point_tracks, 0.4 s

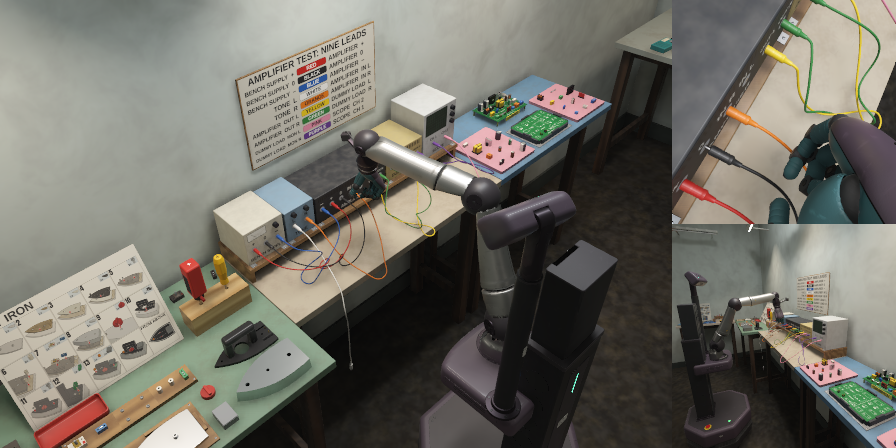R 67 -75 1860, -43 79 44, 69 -4 73, 9, tips 18 30 107, 18 64 108, 6 44 74, -10 40 66, -21 39 59. Base. Camera 2113, -6 -76 -65
0: (374.4, 166.3, 1.807)
1: (353.5, 198.6, 1.850)
2: (359.7, 198.5, 1.870)
3: (0.018, 0.030, 0.107)
4: (0.018, 0.064, 0.108)
5: (0.006, 0.044, 0.074)
6: (-0.010, 0.040, 0.066)
7: (-0.021, 0.039, 0.059)
base: (0.000, 0.000, 0.000)

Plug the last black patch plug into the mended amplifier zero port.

0: (360.1, 168.8, 1.810)
1: (346.1, 198.3, 1.885)
2: (352.8, 195.6, 1.902)
4: (0.018, 0.063, 0.108)
